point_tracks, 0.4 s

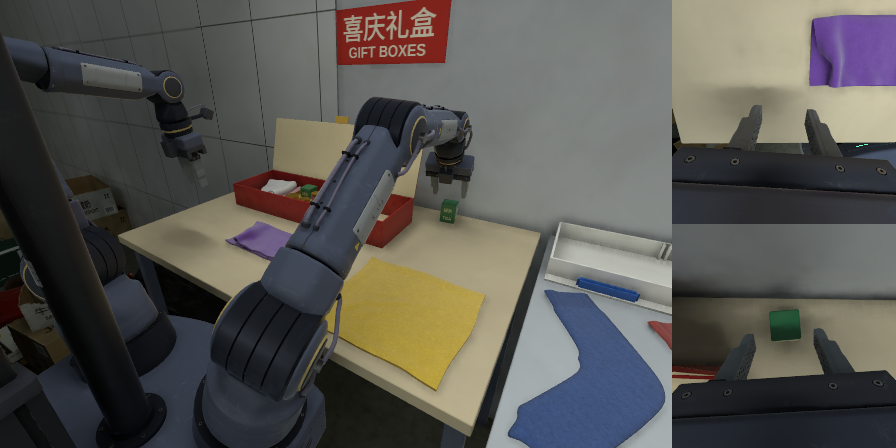R 315 -91 932, 26 58 77, 87 20 -45, 65. L -352 -110 852, 12 84 53, 76 27 -59, 48. Base. Camera 433, -3 -90 -44
0: (448.4, 158.4, 0.839)
1: (433.2, 187.8, 0.951)
2: (464.7, 192.5, 0.912)
10: (178.7, 132.9, 0.789)
11: (202.9, 182.1, 0.832)
12: (189.1, 176.9, 0.872)
base: (0.000, 0.000, 0.000)

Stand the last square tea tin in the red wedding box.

0: (448.5, 161.0, 0.846)
1: (434.0, 190.0, 0.957)
2: (464.1, 194.6, 0.920)
10: (178.8, 132.9, 0.789)
11: (202.9, 182.1, 0.832)
12: (189.1, 176.9, 0.872)
